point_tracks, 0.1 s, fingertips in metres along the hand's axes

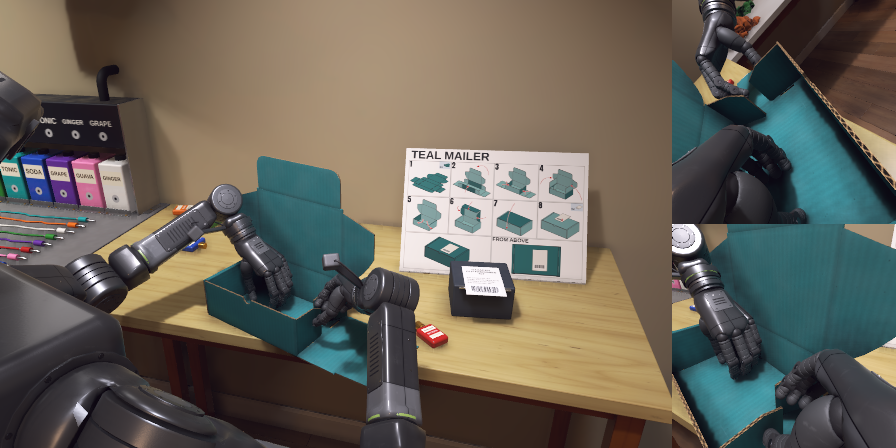R -30 168 990, -59 63 50, 13 -54 83, 33, tips 15 22 124, 21 70 125, 4 71 125, -13 74 122, -28 76 109. L -155 162 1108, 2 92 40, -82 -21 53, 41, tips 15 -19 125, 21 -75 125, 4 -75 125, -13 -76 122, -27 -77 109. Base. Camera 608, -2 -92 -40
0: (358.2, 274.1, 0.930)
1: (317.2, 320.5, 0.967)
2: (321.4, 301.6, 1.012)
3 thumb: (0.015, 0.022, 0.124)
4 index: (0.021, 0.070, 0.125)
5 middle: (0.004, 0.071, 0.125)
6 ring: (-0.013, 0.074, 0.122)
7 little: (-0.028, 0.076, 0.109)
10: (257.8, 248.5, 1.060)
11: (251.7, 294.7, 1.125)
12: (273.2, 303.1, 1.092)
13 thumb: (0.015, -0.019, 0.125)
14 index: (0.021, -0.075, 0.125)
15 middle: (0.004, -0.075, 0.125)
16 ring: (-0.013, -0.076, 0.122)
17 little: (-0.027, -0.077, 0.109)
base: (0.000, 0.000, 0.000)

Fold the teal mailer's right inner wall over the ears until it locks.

0: (346.5, 270.0, 0.944)
1: (307.9, 311.3, 0.992)
2: (310.3, 301.7, 1.016)
3 thumb: (0.016, 0.038, 0.120)
4 index: (0.021, 0.062, 0.123)
5 middle: (0.004, 0.066, 0.124)
6 ring: (-0.013, 0.070, 0.122)
7 little: (-0.028, 0.072, 0.109)
10: (257.5, 253.1, 1.066)
11: (252.5, 299.5, 1.128)
12: (272.9, 307.2, 1.097)
13 thumb: (0.011, -0.021, 0.125)
14 index: (0.021, -0.075, 0.126)
